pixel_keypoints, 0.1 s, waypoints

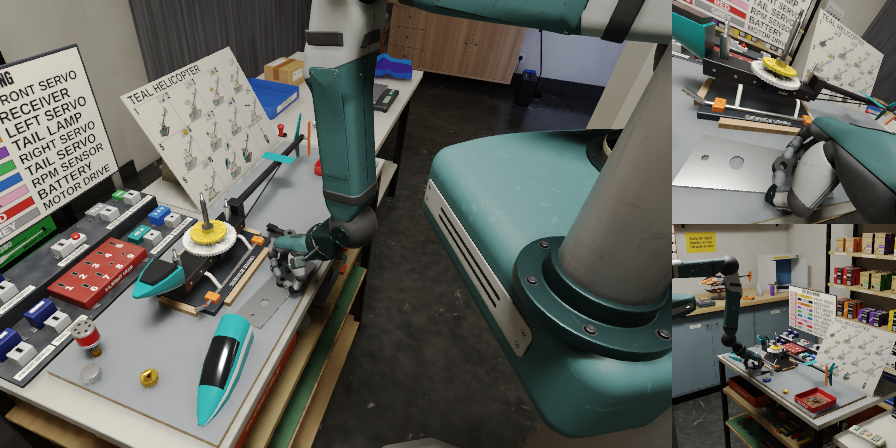R -106 116 787, -26 84 48, -59 -53 61, 10, tips 18 28 107, 18 63 108, 6 43 69. Base. Camera 604, 5 -78 -63

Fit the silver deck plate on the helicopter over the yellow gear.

R459511501448590504443581497t502519490i504481488m500500498 B500500500
